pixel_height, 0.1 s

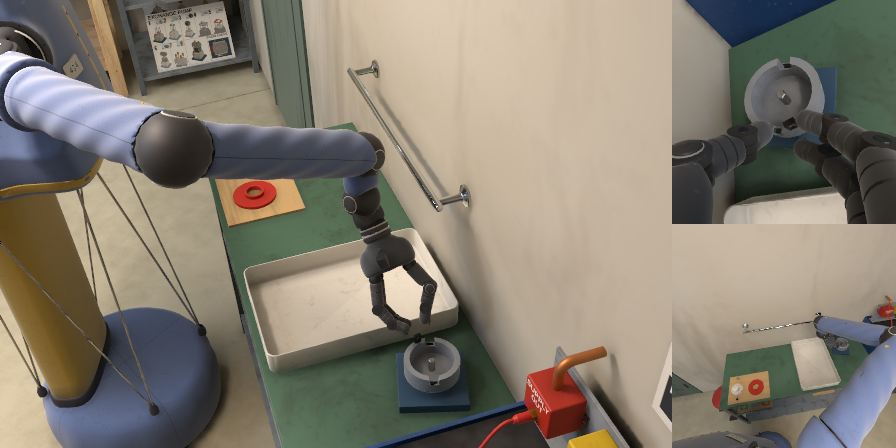R 73 1150 1074, 34 77 -54, -92 38 -5, 21, tips 0 -22 177, 15 21 178, -15 21 178. Base. Camera 1281, -5 64 77, 100 7 0

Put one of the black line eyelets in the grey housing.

R412318133515509492493t500505498i500496499m500497499 B500500500
